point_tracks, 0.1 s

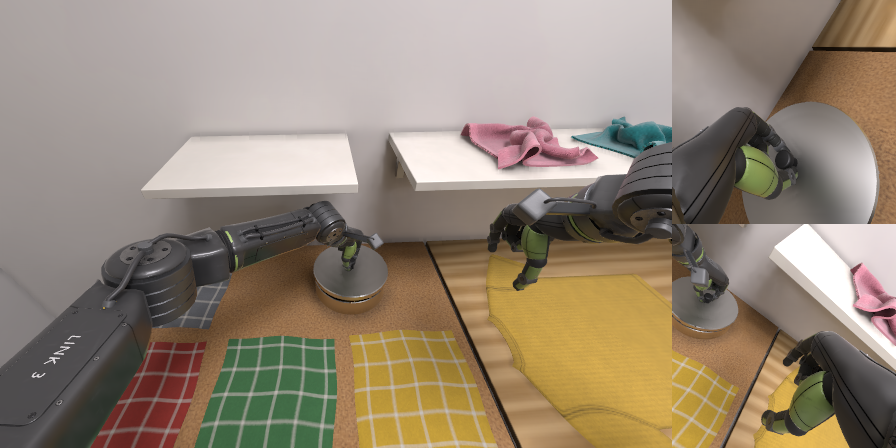R 267 60 438, 0 78 62, -5 -62 78, 42, tips 15 7 124, 15 86 126, 6 44 74, -10 40 66, -22 40 59. L 39 102 731, 0 81 59, -46 53 -72, 5, tips 15 -32 124, 16 -59 124, 7 -45 62, -10 -43 56, -22 -42 51. Base. Head -3 38. Camera 1421, 0 -79 -62
0: (539.9, 197.2, 0.364)
1: (516.0, 276.7, 0.414)
2: (495.1, 247.7, 0.463)
3: (0.015, 0.007, 0.124)
4: (0.015, 0.086, 0.126)
5: (0.006, 0.044, 0.074)
6: (-0.010, 0.040, 0.066)
7: (-0.022, 0.040, 0.059)
10: (351.4, 225.2, 0.660)
11: (347.7, 264.9, 0.722)
12: (351.7, 259.0, 0.740)
13: (0.015, -0.032, 0.124)
14: (0.016, -0.059, 0.124)
15: (0.007, -0.045, 0.062)
16: (-0.010, -0.043, 0.056)
17: (-0.022, -0.042, 0.051)
base: (0.000, 0.000, 0.000)
head: (-0.052, 0.663)

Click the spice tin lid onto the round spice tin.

4: (0.014, 0.087, 0.126)
7: (-0.021, 0.040, 0.059)
10: (351.2, 226.8, 0.664)
11: (348.0, 265.6, 0.727)
12: (351.2, 260.8, 0.742)
13: (0.016, -0.041, 0.122)
14: (0.017, -0.050, 0.121)
15: (0.006, -0.045, 0.062)
